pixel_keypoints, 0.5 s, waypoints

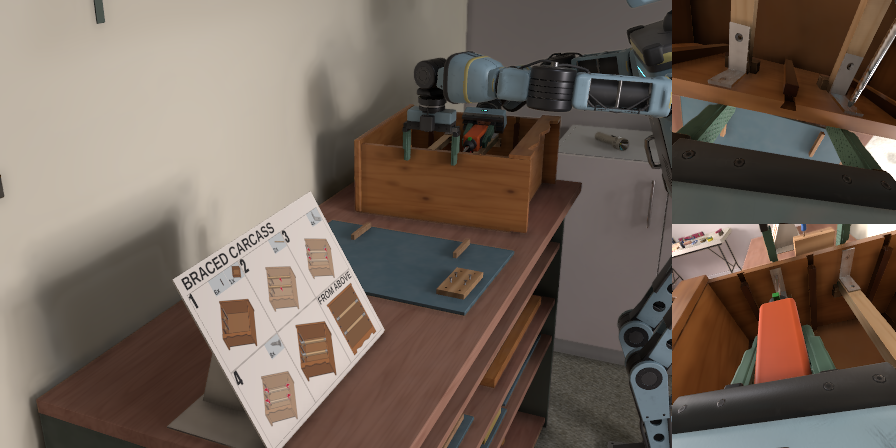R 367 -218 2122, -37 68 -63, -91 -14 39, 42. L 234 -165 1992, 1 94 35, 91 13 -39, 110. Base. Camera 750, -2 -93 -36

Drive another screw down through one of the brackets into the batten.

R650332502648373503630370502 L595321496619396497569388496 B500500500
